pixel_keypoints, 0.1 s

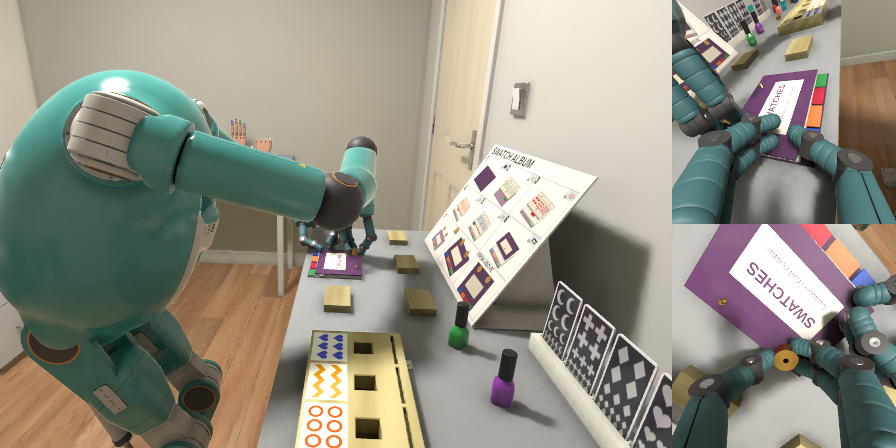R 50 60 981, -3 96 29, -68 -24 70, 15, tips 0 -17 145, 12 14 146, -12 16 146. L -30 53 1006, 36 67 -65, -92 39 -11, 7, tips 0 12 145, 12 -11 146, -12 -13 147. Base. Camera 388, 3 -95 -31

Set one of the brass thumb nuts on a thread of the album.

R523464500521537502518533497t500500500i500500500m500500500 L472487503480539503493530504t500507503i500500500m500505499 B500500500
